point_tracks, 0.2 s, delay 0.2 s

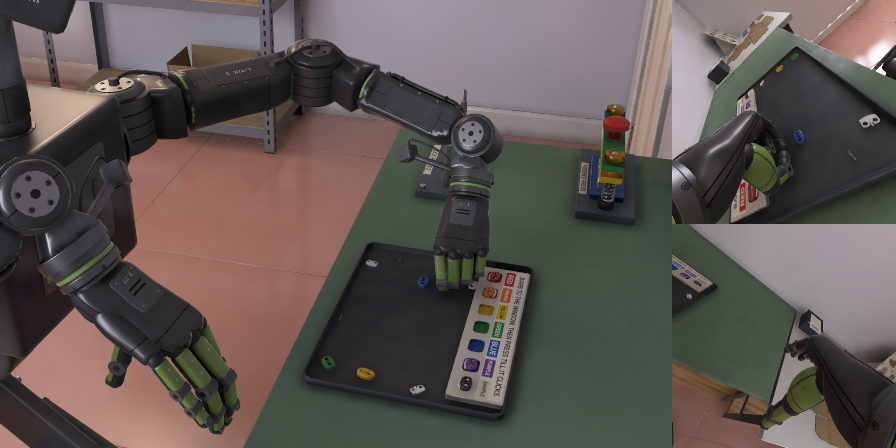R -154 154 861, 0 86 51, 94 17 -28, 96, tips 15 -12 123, 21 106 124, 4 106 125, -13 107 122, -28 104 102. L 164 93 1371, -1 88 48, 27 -46 85, 0, tips 17 -39 106, 19 -53 108, 7 -44 72, -10 -40 64, -22 -39 58. Base. Camera 789, 0 -86 -52
0: (157.0, 282.4, 0.800)
1: (115.1, 375.4, 0.878)
2: (226.5, 402.9, 0.845)
3: (0.015, -0.012, 0.123)
4: (0.021, 0.106, 0.124)
5: (0.004, 0.106, 0.125)
6: (-0.013, 0.107, 0.122)
7: (-0.028, 0.104, 0.102)
10: (451.5, 214.7, 1.313)
11: (447.2, 282.5, 1.379)
12: (445.0, 289.6, 1.362)
13: (0.017, -0.039, 0.106)
14: (0.019, -0.053, 0.108)
15: (0.007, -0.044, 0.072)
16: (-0.010, -0.040, 0.064)
17: (-0.022, -0.039, 0.058)
base: (0.000, 0.000, 0.000)

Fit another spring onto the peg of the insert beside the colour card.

0: (156.6, 282.4, 0.799)
1: (114.9, 375.5, 0.878)
2: (226.3, 402.8, 0.845)
10: (452.2, 214.0, 1.312)
11: (447.9, 281.8, 1.378)
12: (445.6, 289.1, 1.361)
13: (0.018, -0.043, 0.105)
14: (0.019, -0.052, 0.107)
15: (0.007, -0.044, 0.069)
16: (-0.010, -0.041, 0.061)
17: (-0.021, -0.040, 0.056)
